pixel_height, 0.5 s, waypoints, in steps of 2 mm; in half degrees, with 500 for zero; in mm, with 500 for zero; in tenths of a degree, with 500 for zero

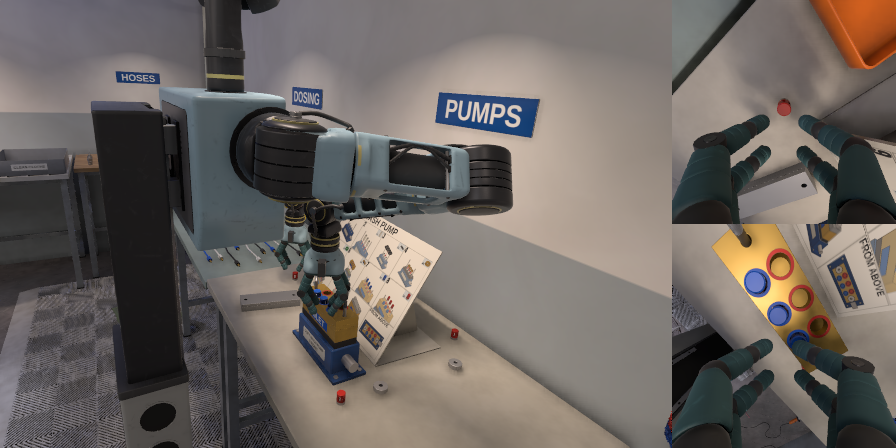R -2 450 776, 2 100 2, 99 -2 -10, 18, tips 19 -19 131, 19 16 127, -19 19 131, -19 -19 131. L -103 546 1181, 0 100 0, 98 0 -19, 28, tips 19 22 131, 19 -22 131, -19 -22 131, -19 22 131. Base. Camera 1410, 2 32 95, 100 -5 0

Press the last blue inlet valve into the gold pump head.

R324299486498499502509t500500500i500508508m500500500r500500500 L293263432500500499500t500500500i500500500m500500500r500500500 B500501500
